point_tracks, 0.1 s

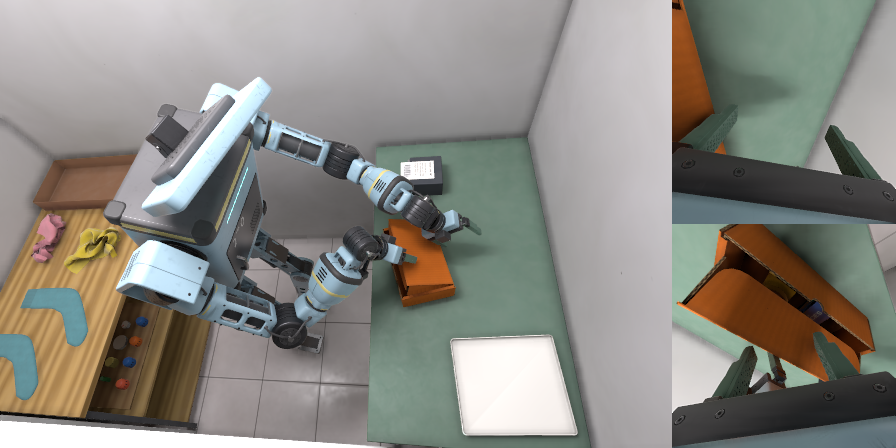R 196 94 1182, 64 21 74, -70 -23 68, 70. L 378 40 1209, 74 36 57, 67 -34 -66, 108. Base. Camera 1229, -19 -48 -85
0: (378.2, 248.1, 1.093)
1: (413.5, 259.0, 1.151)
2: (388.9, 250.5, 1.212)
10: (435.8, 222.1, 1.140)
11: (478.3, 229.4, 1.166)
12: (441.4, 242.6, 1.251)
base: (0.000, 0.000, 0.000)

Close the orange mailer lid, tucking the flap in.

0: (378.9, 248.6, 1.095)
1: (414.2, 259.3, 1.152)
2: (389.7, 250.8, 1.213)
10: (435.5, 222.7, 1.142)
11: (478.0, 230.1, 1.168)
12: (440.8, 243.2, 1.253)
